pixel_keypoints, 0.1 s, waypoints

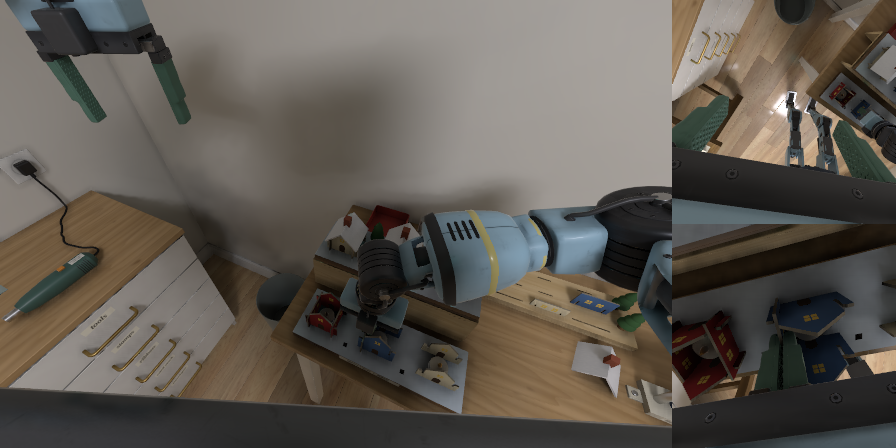R 66 213 551, 0 69 72, 91 31 -29, 2. L -266 -150 358, 0 69 73, 100 3 -3, 110. Base. Camera 1415, 0 -69 -72

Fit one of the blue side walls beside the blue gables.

R537609501523646504539657496 L239156501348332500255329500 B501500500
